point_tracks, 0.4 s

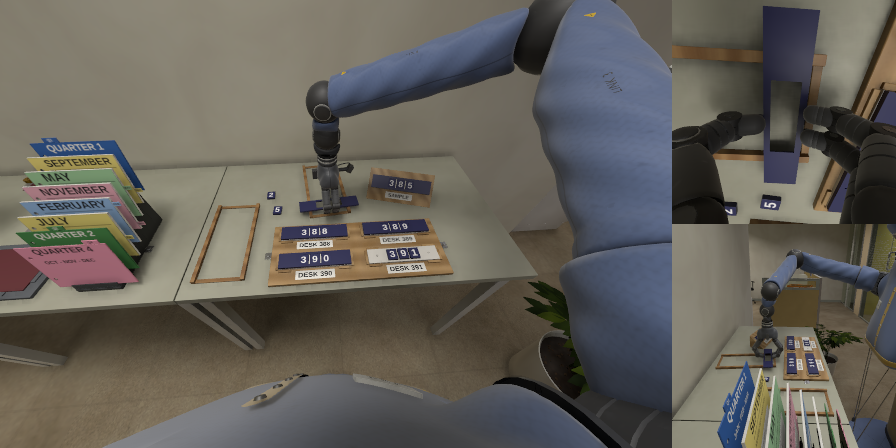R -27 -77 824, 0 65 76, 17 75 -64, 40, tips 0 -32 159, 15 30 160, -15 30 160. Base. Head 1 50. Camera 605, 0 -64 -77
0: (326.9, 175.8, 0.732)
1: (326.6, 196.6, 0.843)
2: (329.0, 208.0, 0.805)
3: (0.000, -0.032, 0.159)
4: (0.015, 0.030, 0.160)
5: (-0.015, 0.030, 0.160)
base: (0.000, 0.000, 0.000)
head: (0.011, 0.866)

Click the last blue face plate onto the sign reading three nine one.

0: (340.0, 175.3, 0.688)
1: (338.4, 198.7, 0.794)
2: (340.5, 207.9, 0.765)
3: (0.000, -0.025, 0.156)
4: (0.015, 0.024, 0.158)
5: (-0.015, 0.025, 0.159)
